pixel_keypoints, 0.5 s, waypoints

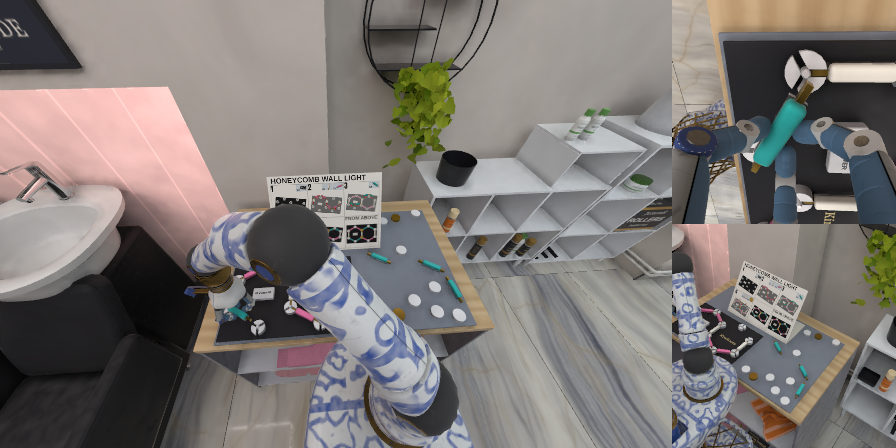R -291 256 669, -2 71 70, 44 -62 65, 19, tips 0 -21 146, 13 9 145, -13 9 144. Base. Head -4 47. Camera 748, 0 -68 -73

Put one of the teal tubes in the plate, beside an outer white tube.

R394602524403636528409626514t500506498i497496498m502497498 E499500
